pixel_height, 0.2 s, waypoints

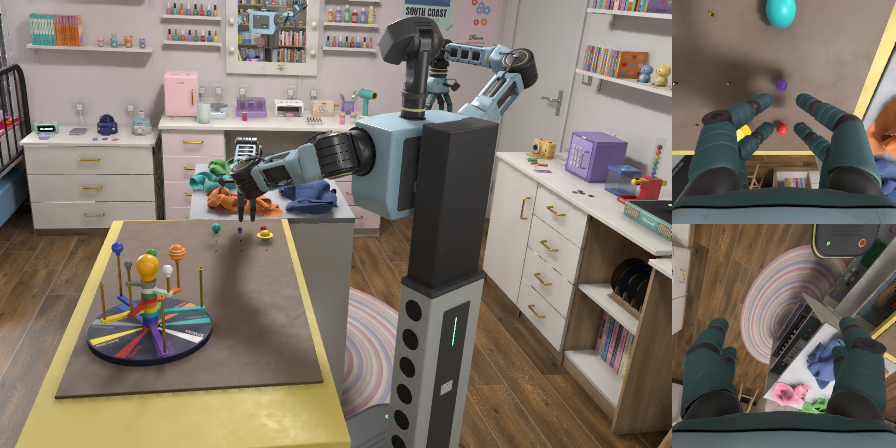R 351 394 2088, 0 100 0, -76 0 -65, 112, tips 19 -66 131, 19 66 131, -19 66 131, -19 -66 131. L -249 698 1866, 0 100 0, -17 0 99, 24, tips 19 20 131, 19 -20 131, -19 -20 131, -19 20 131. Base. Camera 766, 2 36 93, 100 -5 0

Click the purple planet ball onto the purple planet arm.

R432116371i500500500m500500500 L245219050500501499501t500500500i500500500m500499501r500501501 B500500500
